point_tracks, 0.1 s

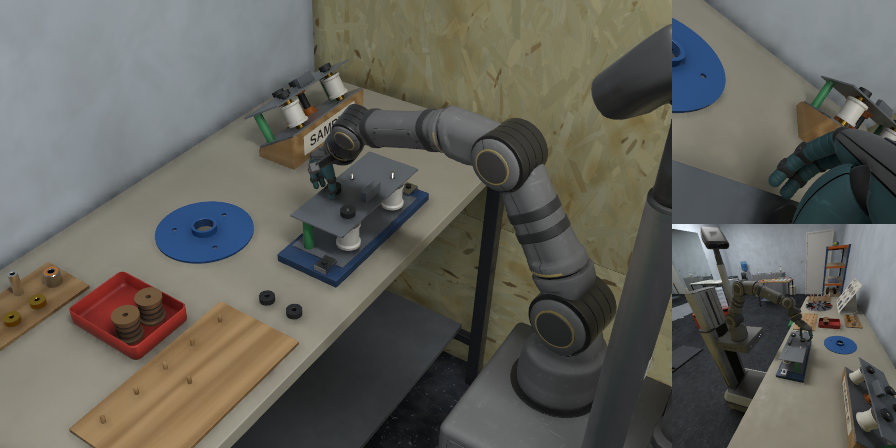R -23 -70 1573, 2 79 61, -45 -54 71, 34, tips 10 14 104, 20 60 105, 5 60 105. Base. Camera 1012, -2 -79 -61
0: (321.2, 134.1, 1.500)
1: (329.4, 194.2, 1.554)
2: (317.2, 180.2, 1.592)
3: (0.010, 0.014, 0.104)
4: (0.020, 0.060, 0.105)
5: (0.005, 0.060, 0.105)
base: (0.000, 0.000, 0.000)

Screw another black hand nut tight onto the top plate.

0: (333.2, 136.1, 1.493)
1: (339.9, 195.8, 1.549)
2: (329.1, 182.6, 1.584)
3: (0.014, 0.019, 0.104)
5: (0.005, 0.061, 0.105)
